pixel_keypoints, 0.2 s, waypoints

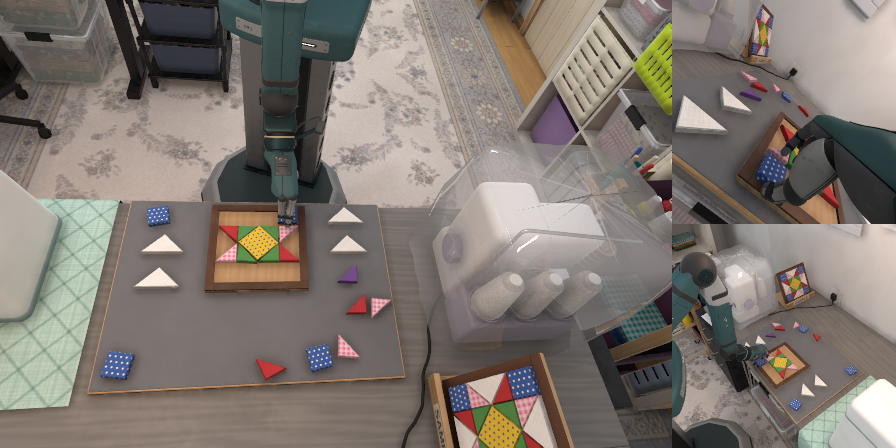R -105 -27 884, -9 64 76, 9 77 -63, 30, tips 16 16 125, 15 77 125, 6 44 74. Base. Camera 782, 14 -54 -83

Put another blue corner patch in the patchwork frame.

R451424495451470498451499493t500500500i500500500m500500500 B500500500
